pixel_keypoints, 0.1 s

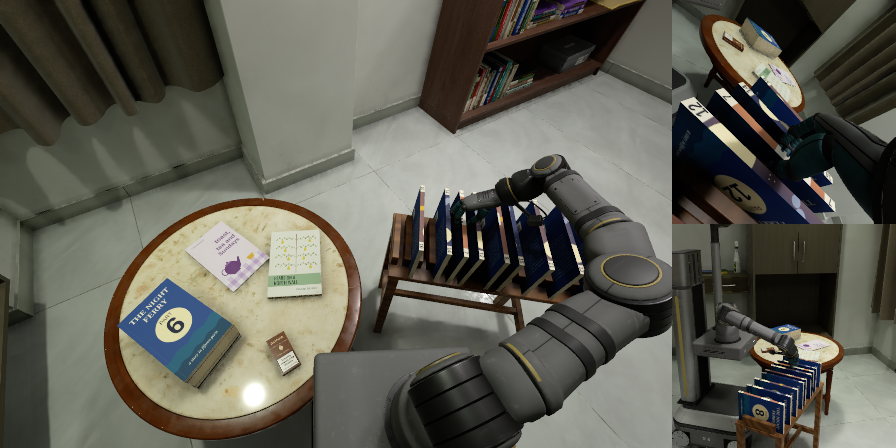R 317 -3 798, -10 58 81, -98 -19 2, 10, tips 13 27 105, 20 50 106, 6 50 106. Base. Camera 1235, 0 -60 -80

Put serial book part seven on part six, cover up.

R645448501628497501620495501t500504499i500495499m500494499 B500500500
